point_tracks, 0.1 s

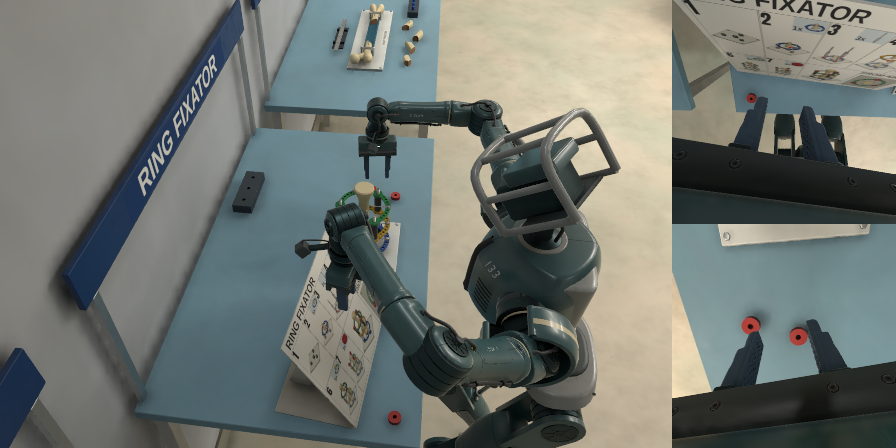R 125 -153 1796, 3 81 59, -100 3 1, 49. L 22 148 1207, 2 72 69, 33 -66 68, 36. Base. Camera 1245, -3 -72 -69
0: (376.3, 137.5, 1.725)
1: (387.3, 172.4, 1.795)
2: (364.7, 173.2, 1.796)
10: (345.1, 255.0, 1.124)
11: (350.1, 285.3, 1.226)
12: (341.4, 305.5, 1.188)
base: (0.000, 0.000, 0.000)

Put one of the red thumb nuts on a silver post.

0: (372.3, 143.4, 1.765)
1: (382.8, 173.8, 1.849)
2: (361.4, 177.0, 1.841)
